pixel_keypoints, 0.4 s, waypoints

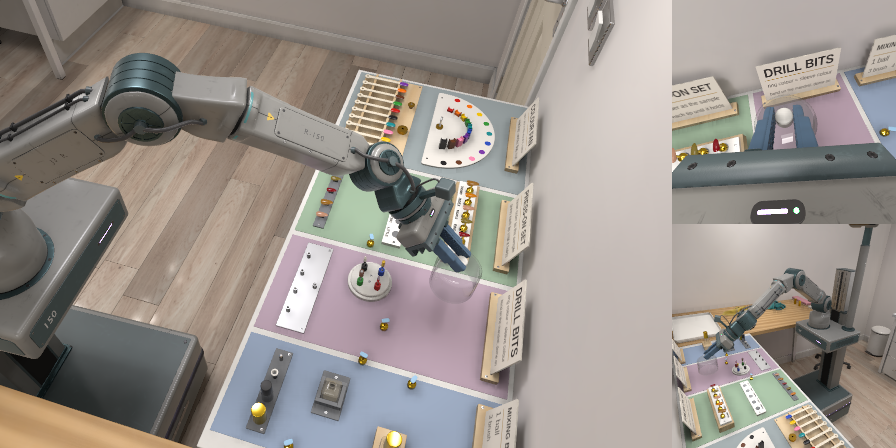R 213 60 911, 67 67 31, -43 70 -57, 21. Base. Camera 877, 6 -62 -79

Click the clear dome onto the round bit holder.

R526451492574516486569529499 B500500500
